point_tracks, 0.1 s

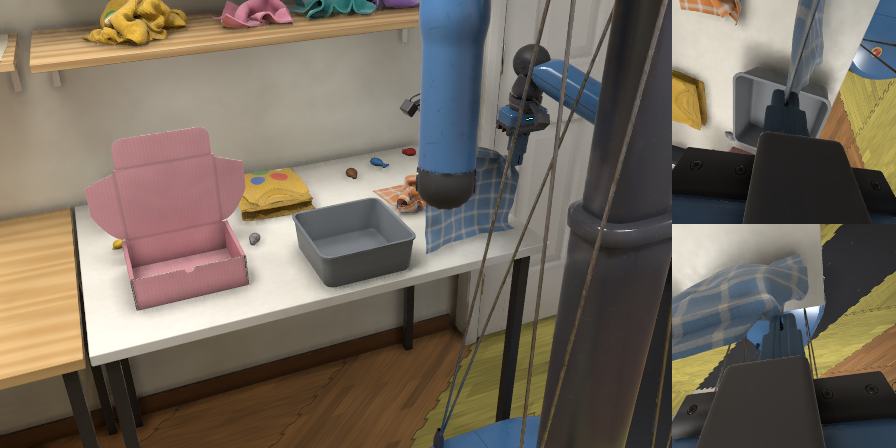R 404 -148 1501, -1 84 55, 93 -20 31, 2. L 207 -160 1433, -7 72 69, 36 66 -66, 2. Base. Camera 1584, -3 -88 -48
0: (522.6, 107.9, 1.435)
1: (510.1, 158.3, 1.498)
2: (518.2, 156.7, 1.505)
10: (441.2, 101.1, 1.351)
11: (433.7, 151.5, 1.426)
12: (429.1, 145.6, 1.441)
base: (0.000, 0.000, 0.000)

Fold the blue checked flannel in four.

0: (518.8, 110.6, 1.451)
1: (507.0, 160.4, 1.514)
2: (514.7, 158.9, 1.520)
10: (437.4, 102.8, 1.369)
11: (430.1, 152.8, 1.443)
12: (425.8, 147.6, 1.456)
